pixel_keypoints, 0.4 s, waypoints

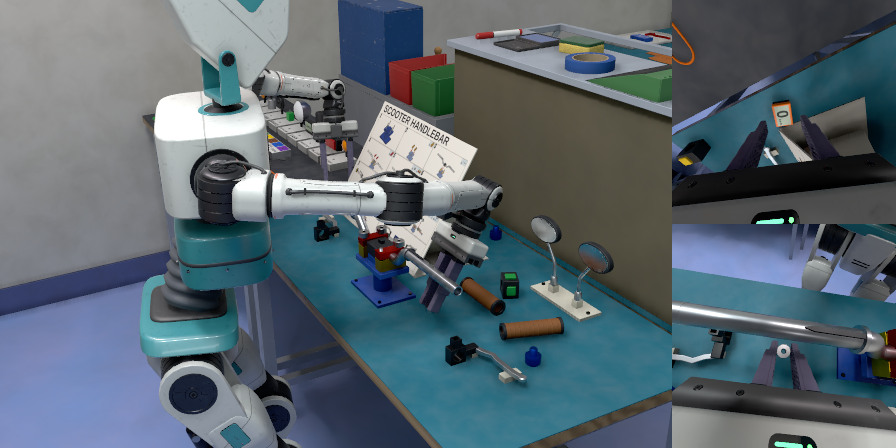R 201 168 1705, -41 90 18, -42 -36 83, 23. L 8 -135 2371, 7 98 17, 99 -9 10, 62. Base. Camera 930, -5 -91 -41

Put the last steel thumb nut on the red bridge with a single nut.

R622484514610567510603562496 L499370500515429500488432500
